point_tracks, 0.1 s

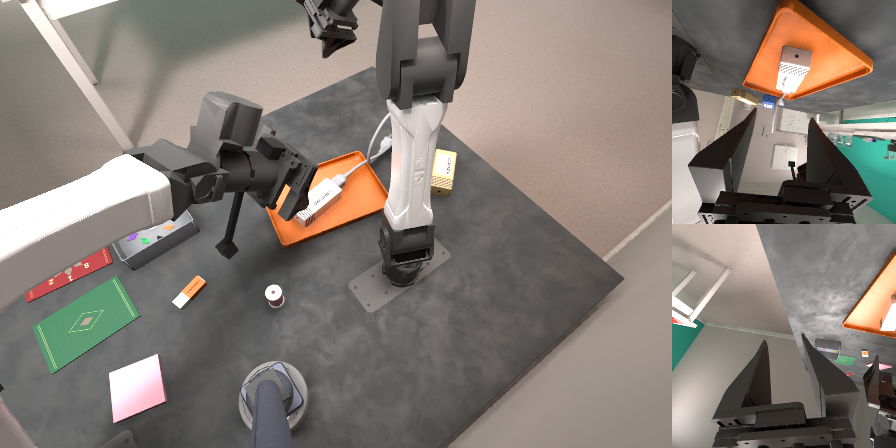R -27 -349 710, -60 38 70, 47 88 -8, 45. L -80 -52 634, 52 -10 85, -70 -61 36, 68. Camera 630, 0 -52 -85
0: (361.0, -9.0, 0.625)
1: (313.0, 28.5, 0.712)
2: (328.7, 56.5, 0.707)
10: (236.6, 196.0, 0.533)
11: (272.4, 178.8, 0.650)
12: (305.9, 208.2, 0.618)

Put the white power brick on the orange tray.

0: (361.0, -8.9, 0.625)
1: (313.0, 28.6, 0.712)
2: (328.7, 56.6, 0.707)
10: (232.1, 194.7, 0.521)
11: (269.3, 177.8, 0.639)
12: (303.2, 207.8, 0.607)
